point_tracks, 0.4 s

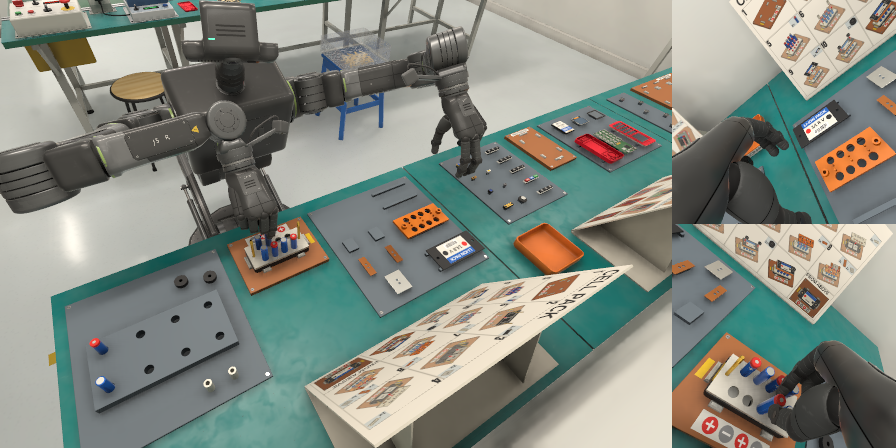R -143 12 739, -3 69 73, 51 64 -58, 2, tips 16 36 124, 16 59 126, 7 45 62, -10 43 55, -22 41 51. L 249 -142 796, -5 66 75, -50 -66 55, 73, tips 15 -3 124, 24 -91 125, 6 -91 125, -10 -41 66, -21 -39 60. Base. Camera 639, 5 -66 -75
0: (258.2, 184.3, 0.651)
1: (263.3, 225.5, 0.745)
2: (267.5, 232.4, 0.732)
3: (0.016, 0.036, 0.124)
4: (0.016, 0.059, 0.126)
5: (0.007, 0.045, 0.062)
6: (-0.010, 0.043, 0.055)
7: (-0.022, 0.041, 0.051)
10: (465.1, 110.2, 0.706)
11: (434.0, 147.3, 0.821)
12: (462.6, 171.1, 0.770)
13: (0.015, -0.003, 0.124)
14: (0.024, -0.091, 0.125)
15: (0.006, -0.091, 0.125)
16: (-0.010, -0.041, 0.066)
17: (-0.021, -0.039, 0.060)
base: (0.000, 0.000, 0.000)

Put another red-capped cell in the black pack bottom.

0: (258.9, 186.6, 0.657)
1: (264.1, 227.5, 0.750)
2: (267.9, 233.8, 0.738)
3: (0.018, 0.048, 0.120)
4: (0.018, 0.047, 0.122)
6: (-0.010, 0.043, 0.056)
10: (465.1, 110.2, 0.706)
11: (433.9, 147.3, 0.822)
12: (462.7, 171.2, 0.770)
13: (0.015, -0.002, 0.124)
16: (-0.010, -0.041, 0.065)
